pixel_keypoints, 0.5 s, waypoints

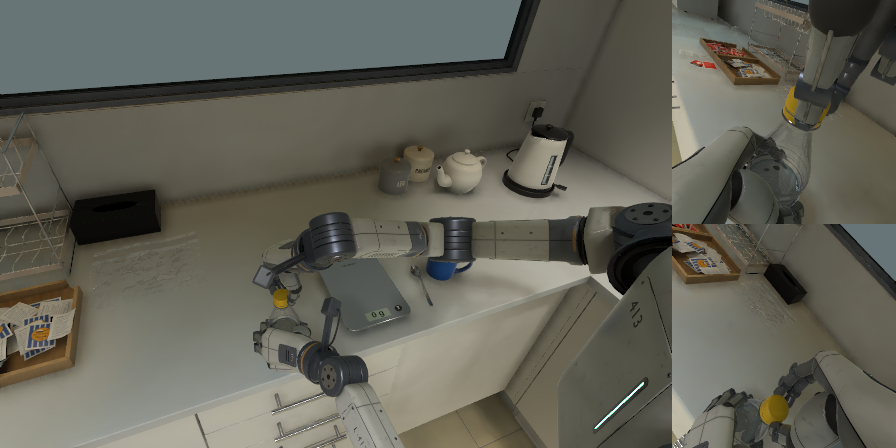R -96 126 696, -5 78 62, -66 -49 56, 21, tips 12 27 124, 23 65 125, 7 61 124, -10 43 56, -22 42 51. L -102 207 785, -5 -6 100, 100 1 5, 39, tips 16 -21 123, 21 -72 125, 4 -78 125, -13 -82 121, -28 -88 110. Camera 754, 5 -78 -63

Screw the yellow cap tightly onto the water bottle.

R444528501450609506443596495t514528489i498485495m499488495r500500500l501500500 L445682500461650500439650501t503474493i499513497m500510498r500505500l500499500
